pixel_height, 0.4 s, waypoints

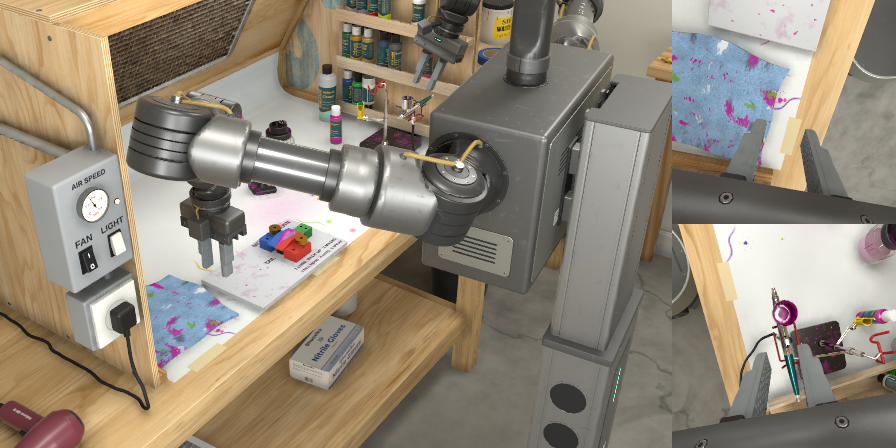R 199 792 1866, -34 94 -5, -79 -26 56, 28. L -214 880 1261, 0 100 0, 81 0 -58, 35. Base. Camera 1025, 0 53 85, 100 1 0

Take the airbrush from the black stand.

R420096186500500500500 L216264145 B500500500
